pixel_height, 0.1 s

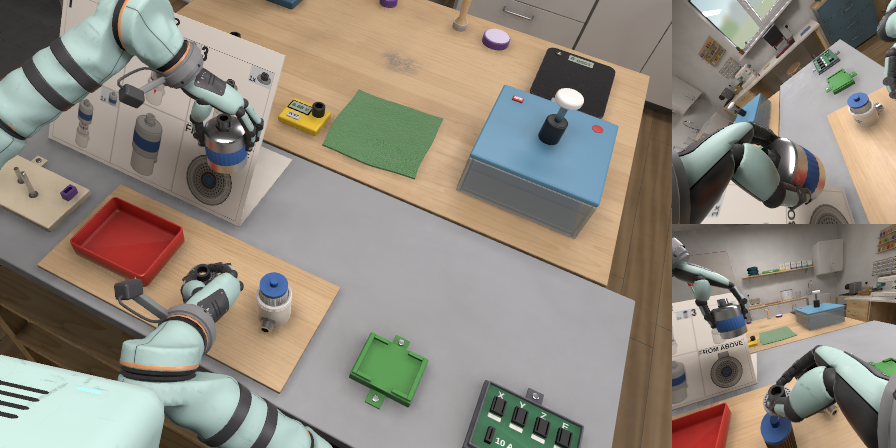R -118 644 412, -40 57 71, 87 0 49, 7, tips 13 26 104, 13 53 105, 6 37 53. L -106 571 591, 0 100 0, -100 0 -1, 52, tips 13 -7 105, 17 -72 105, 4 -72 105. Base. Camera 778, 7 78 62, 100 -10 0

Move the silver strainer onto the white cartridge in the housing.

R229271134500500500493t501507498i501492498m500500500 L225140208500500500485t501466492i499522496m501513498 B500500500
